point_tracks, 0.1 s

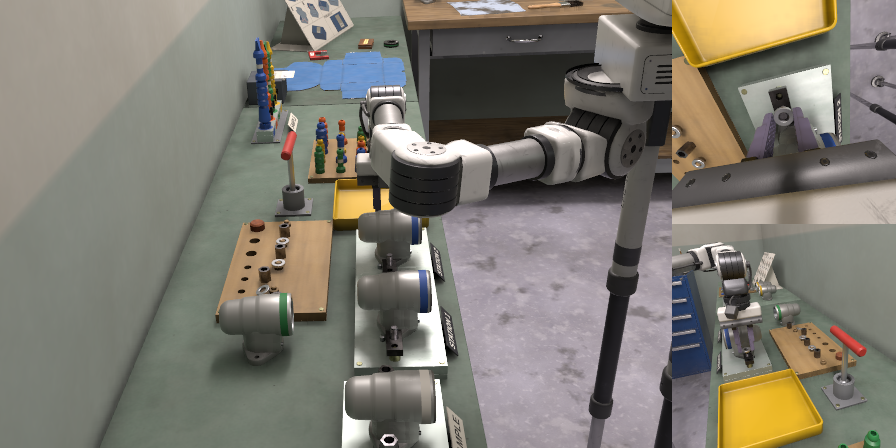R 100 -19 1460, 5 88 47, 100 -2 -6, 25. Base. Camera 746, -5 -88 -46
0: (385.6, 156.1, 1.403)
1: (375.0, 213.6, 1.461)
2: (398.2, 213.1, 1.458)
base: (0.000, 0.000, 0.000)

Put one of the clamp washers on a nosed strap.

0: (385.7, 160.1, 1.406)
1: (381.5, 217.2, 1.464)
2: (391.9, 216.9, 1.463)
